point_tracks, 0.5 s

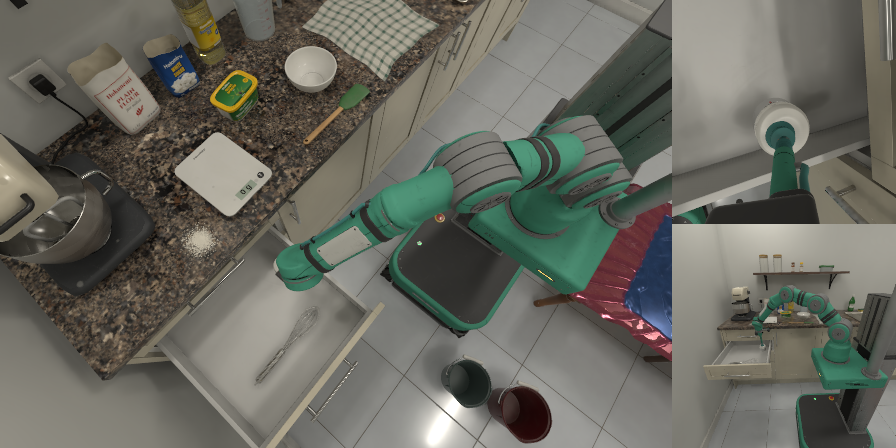R -158 124 983, -27 11 96, -71 -69 -12, 0. Camera 1074, 0 -35 -94
0: (287.9, 264.7, 0.868)
1: (285.1, 266.5, 0.984)
2: (280.2, 262.0, 0.982)

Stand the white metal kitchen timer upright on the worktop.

0: (287.1, 260.5, 0.828)
1: (284.0, 262.7, 0.944)
2: (279.0, 258.0, 0.941)
